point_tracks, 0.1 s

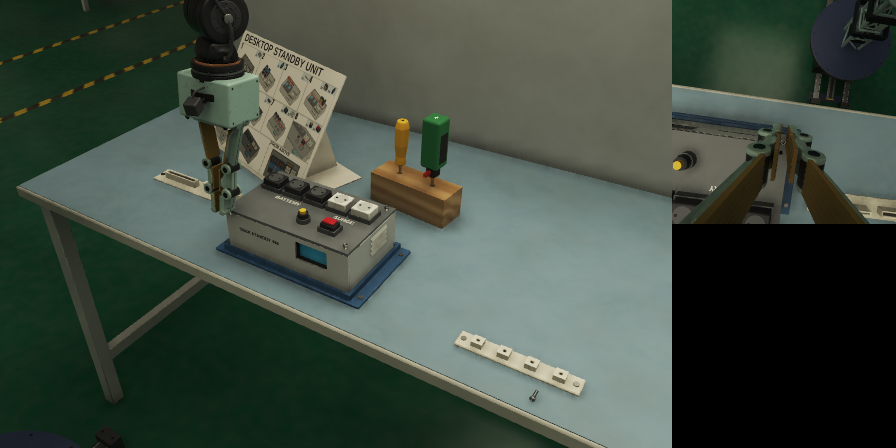R -212 -45 1185, -5 88 47, -84 -30 46, 8. Base. Camera 759, -2 -83 -56
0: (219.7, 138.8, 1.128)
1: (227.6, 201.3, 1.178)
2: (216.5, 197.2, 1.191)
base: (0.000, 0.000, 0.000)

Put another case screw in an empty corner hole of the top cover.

0: (220.6, 137.1, 1.129)
1: (228.4, 199.3, 1.180)
2: (218.1, 195.6, 1.192)
